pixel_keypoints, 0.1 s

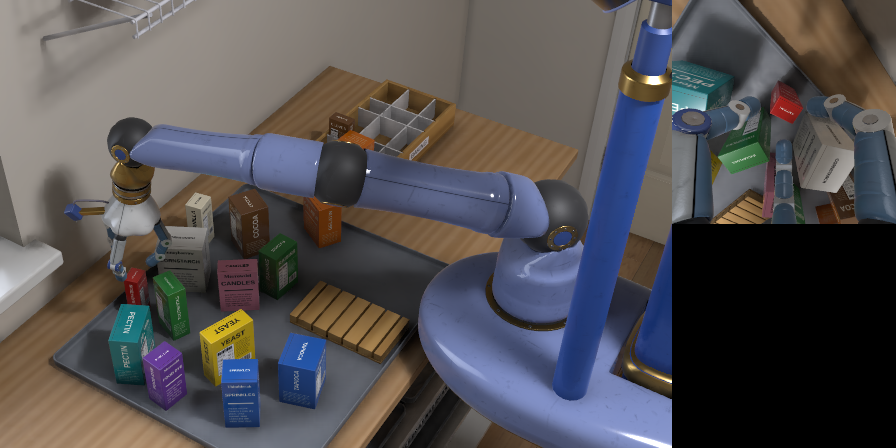R -343 61 1682, -15 73 67, 28 -61 74, 50, tips 0 -33 147, 29 16 146, -29 16 146. Base. Camera 1273, 1 -76 -65

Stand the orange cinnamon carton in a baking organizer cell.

R308446502297554499322497509t500485500i514508500m486508500 B500500500
